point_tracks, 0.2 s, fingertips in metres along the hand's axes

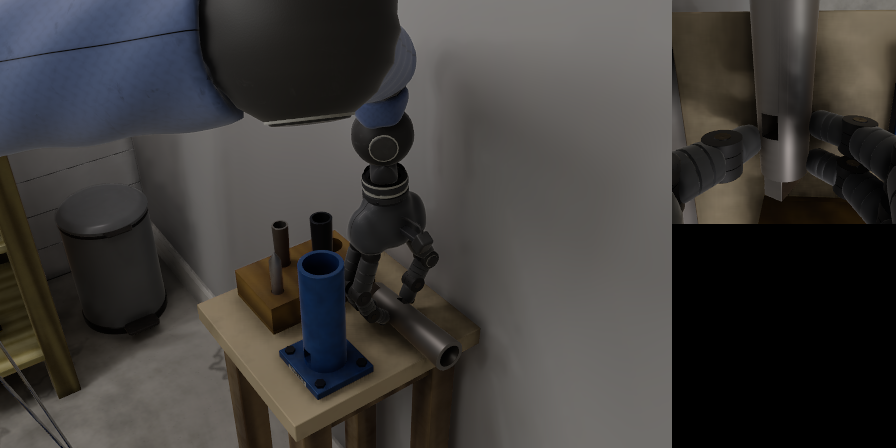R 79 106 1055, 8 82 57, -86 35 -37, 31, tips 0 -27 176, 15 26 177, -15 27 178. Camera 1459, -3 -83 -56
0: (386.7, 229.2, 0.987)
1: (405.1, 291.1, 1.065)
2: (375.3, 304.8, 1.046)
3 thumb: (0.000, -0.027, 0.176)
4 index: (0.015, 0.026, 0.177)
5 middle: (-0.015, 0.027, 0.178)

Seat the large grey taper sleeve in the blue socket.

0: (388.7, 230.8, 0.984)
1: (401.2, 296.7, 1.057)
2: (378.9, 304.8, 1.045)
3 thumb: (0.000, -0.006, 0.168)
4 index: (0.015, 0.012, 0.173)
5 middle: (-0.015, 0.012, 0.173)
